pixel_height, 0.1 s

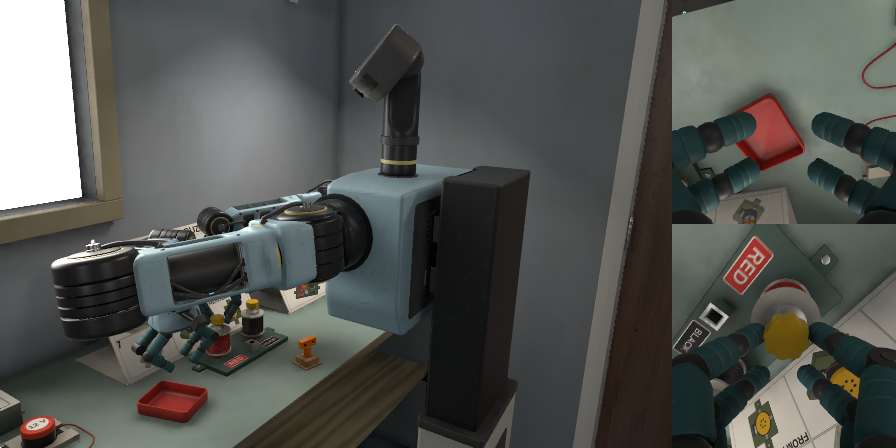R -260 520 1163, 0 100 0, -98 0 -18, 28, tips 18 -20 131, 19 24 131, -19 18 131, -19 -19 131. L -270 490 869, 0 100 0, -71 0 -70, 32, tips 19 24 109, 19 -24 109, -19 -24 110, -19 24 109. Base. Camera 622, 1 24 97, 100 -3 0

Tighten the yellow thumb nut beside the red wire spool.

R217314102500500500499t500499500i500499500m500498500r500504500 L177366131500500500499t500500500i500500500m500500500r500500500 B500500500
